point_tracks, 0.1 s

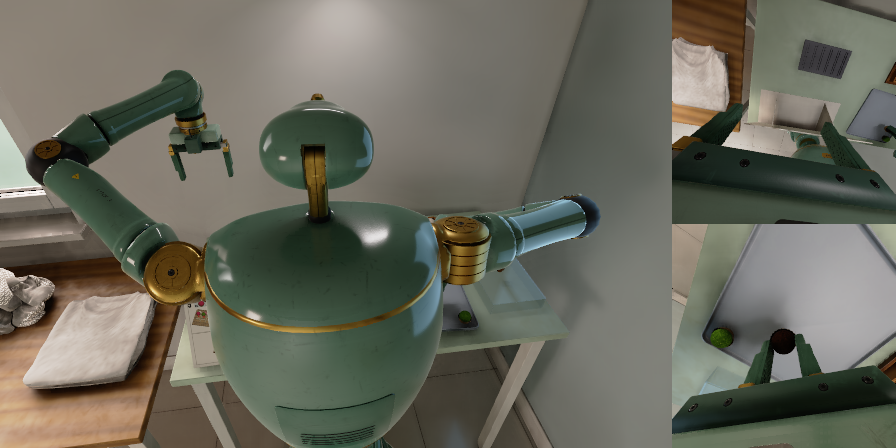R 295 185 1094, 4 79 61, -80 -34 49, 31. L -332 -130 944, 4 79 61, 100 -8 5, 110. Base. Camera 891, -3 -79 -61
0: (439.7, 255.2, 1.022)
1: (442.3, 288.8, 1.082)
2: (426.2, 281.5, 1.107)
10: (192.8, 127.8, 0.871)
11: (231.1, 170.3, 0.948)
12: (179.8, 174.2, 0.941)
base: (0.000, 0.000, 0.000)

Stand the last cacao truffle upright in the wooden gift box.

0: (434.8, 241.0, 1.035)
1: (437.4, 274.9, 1.096)
2: (422.5, 268.4, 1.120)
10: (192.9, 127.8, 0.871)
11: (231.2, 170.2, 0.948)
12: (179.8, 174.2, 0.941)
